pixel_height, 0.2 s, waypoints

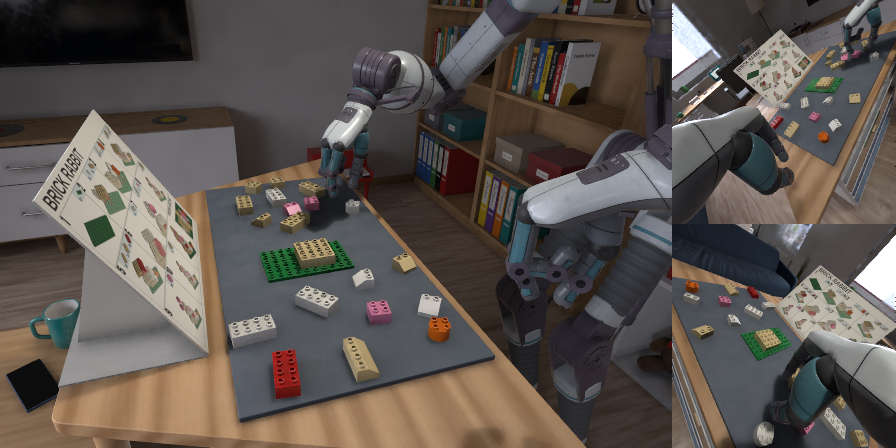R 18 376 895, -3 100 -3, -67 -4 -74, 25, tips 21 26 153, 22 89 155, 9 54 93. L 235 292 406, 0 100 1, 97 0 -23, 3, tips 21 -41 153, 24 -75 155, 8 -54 93. Camera 471, 0 47 88, 100 -1 0

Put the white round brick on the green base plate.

R348185078500488499499t500500500i500500500m500500500 L547288178500500500501t500500500i500499500m500500500
